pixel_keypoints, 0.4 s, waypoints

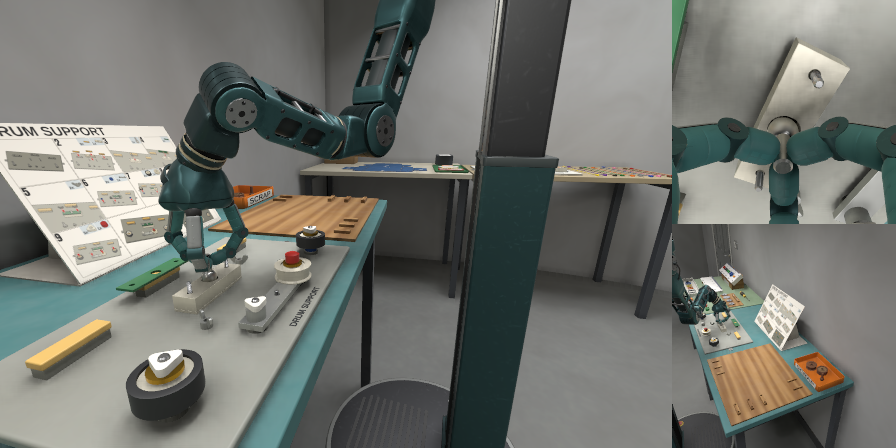R -190 64 473, 2 96 27, 95 7 -31, 6, tips 0 -12 136, 10 6 136, -10 6 136. Base. Camera 234, -1 -96 -28

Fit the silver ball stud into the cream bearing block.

R363457508368573505379576509t500504498i494496495m506496496 B500500500
